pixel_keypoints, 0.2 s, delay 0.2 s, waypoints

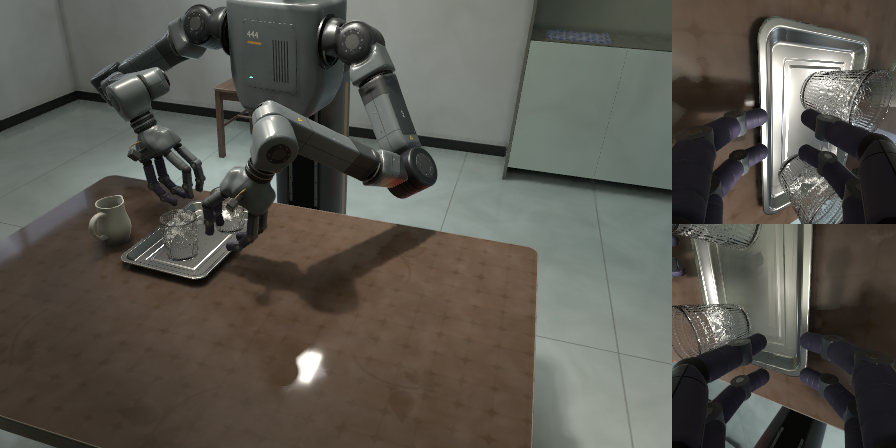R -378 -79 1437, 44 85 29, -83 26 49, 35, tips 22 -27 176, 22 27 176, -22 27 176, -22 -27 176. L -244 18 1271, -47 67 57, -81 -59 1, 35, tips 22 27 176, 22 -28 176, -22 -28 176, -22 27 176. Camera 712, 2 -87 -49

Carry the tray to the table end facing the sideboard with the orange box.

R325399507359457505342467508t500500500i500500500m500500500r500500500 L412467508382512507400531508t500500500i500501499m500500500r500500500
